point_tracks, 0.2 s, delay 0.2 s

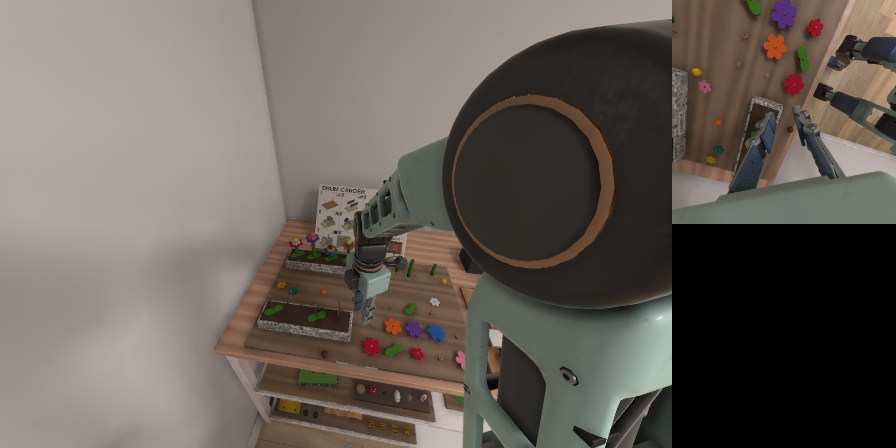R 70 233 602, -1 81 58, 44 53 -73, 31. Base. Camera 719, 0 -82 -58
0: (364.7, 280.1, 0.532)
1: (356.2, 302.2, 0.620)
2: (366.2, 317.7, 0.583)
base: (0.000, 0.000, 0.000)

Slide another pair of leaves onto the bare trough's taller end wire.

0: (396.4, 302.7, 0.545)
1: (383.9, 321.3, 0.634)
2: (395.4, 337.6, 0.596)
